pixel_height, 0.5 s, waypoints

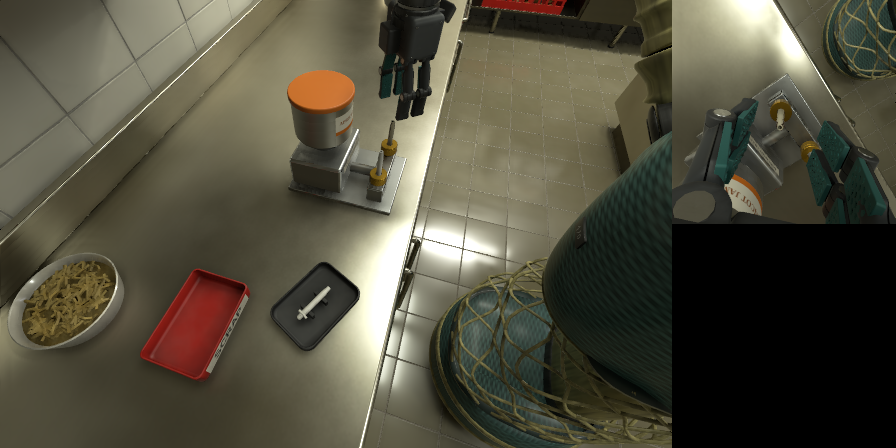R 111 348 516, 0 100 0, 34 0 -94, 60. Camera 536, -2 83 56, 100 2 0

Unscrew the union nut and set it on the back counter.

R389141082500500500486
